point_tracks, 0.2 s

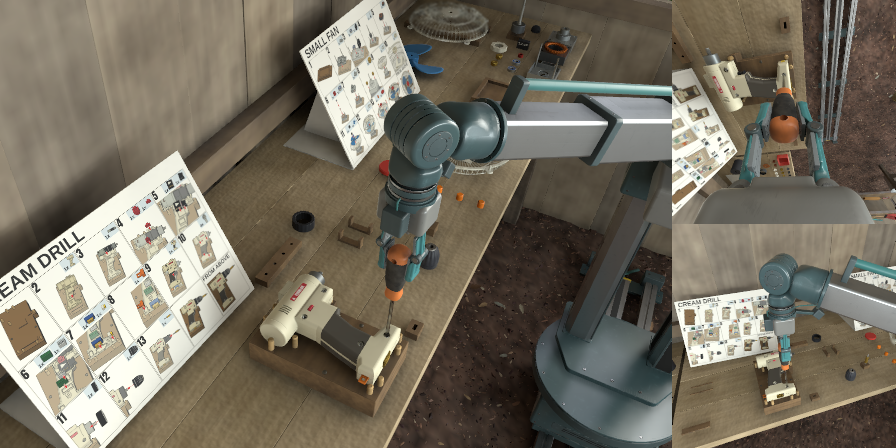R 91 56 926, -5 74 67, 82 41 -39, 31. Base. Camera 920, 5 -74 -67
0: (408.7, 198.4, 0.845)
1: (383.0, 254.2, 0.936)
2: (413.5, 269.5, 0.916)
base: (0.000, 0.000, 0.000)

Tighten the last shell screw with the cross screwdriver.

0: (407.6, 198.5, 0.846)
1: (387.2, 253.5, 0.939)
2: (407.4, 270.3, 0.915)
